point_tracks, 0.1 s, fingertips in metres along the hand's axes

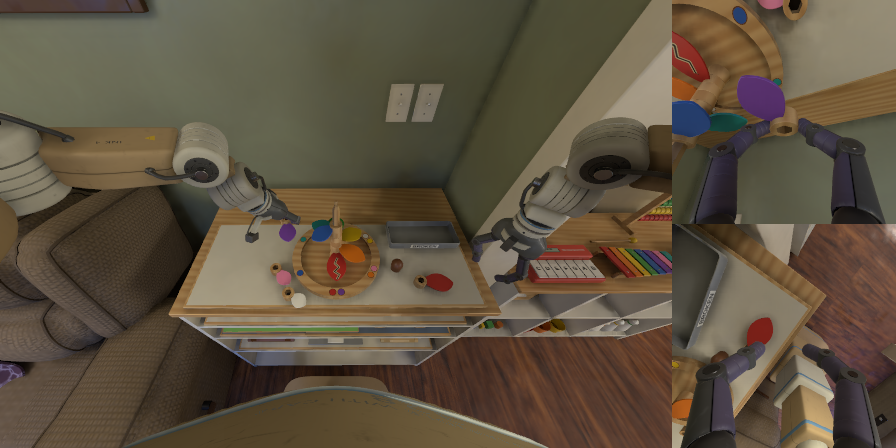R 364 102 534, 0 65 76, 52 65 -56, 43, tips 0 -30 146, 0 29 147. L -138 -14 616, 17 22 96, -94 -25 22, 25, tips 0 22 145, 0 -20 146. Base. Head 0 49. Camera 633, 0 -66 -75
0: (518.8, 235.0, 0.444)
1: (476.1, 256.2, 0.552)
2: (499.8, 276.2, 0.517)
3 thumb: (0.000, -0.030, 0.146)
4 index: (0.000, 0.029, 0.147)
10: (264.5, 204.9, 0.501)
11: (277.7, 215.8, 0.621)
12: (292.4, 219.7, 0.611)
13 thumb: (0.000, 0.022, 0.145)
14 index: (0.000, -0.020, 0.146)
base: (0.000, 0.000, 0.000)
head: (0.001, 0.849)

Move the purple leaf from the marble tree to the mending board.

0: (518.7, 234.9, 0.444)
1: (476.0, 256.1, 0.552)
2: (499.8, 276.2, 0.517)
3 thumb: (0.000, -0.031, 0.146)
4 index: (0.000, 0.030, 0.147)
10: (260.0, 215.8, 0.560)
11: (274.1, 224.5, 0.679)
12: (283.2, 226.6, 0.673)
13 thumb: (0.000, 0.007, 0.140)
14 index: (0.000, 0.002, 0.137)
head: (0.002, 0.848)
